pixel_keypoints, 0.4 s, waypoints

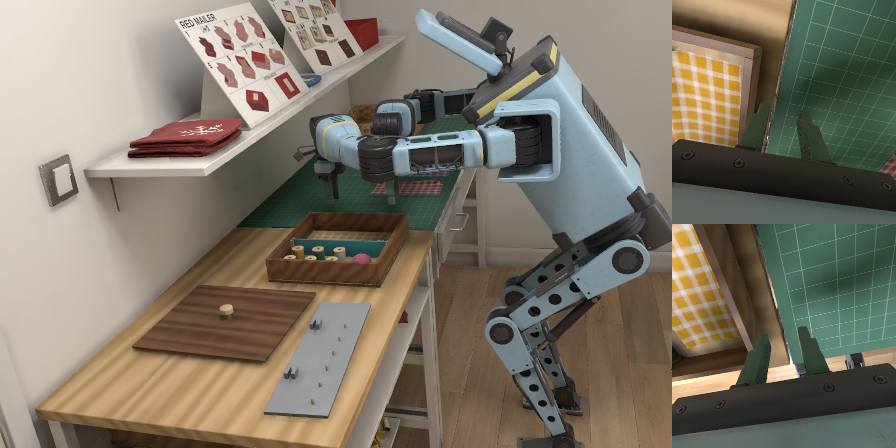R 162 -74 1906, 11 93 36, 31 -38 87, 34. L -10 -77 1964, 11 92 38, 32 -39 86, 34. Base. Camera 749, -11 -92 -37

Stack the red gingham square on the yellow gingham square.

L491400500498454500493464500 B500432501
